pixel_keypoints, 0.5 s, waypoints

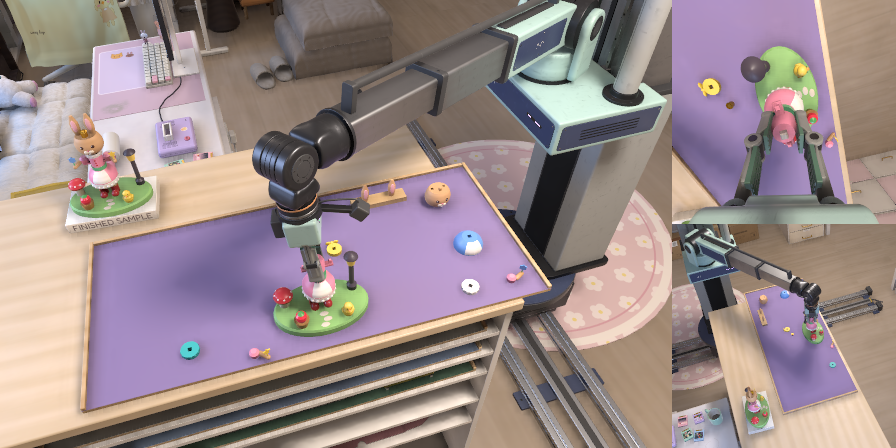R -34 70 926, 16 70 70, 1 70 -71, 25. Base. Camera 1669, -4 -70 -71

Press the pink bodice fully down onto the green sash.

R464486501479542506479582495 B500500500
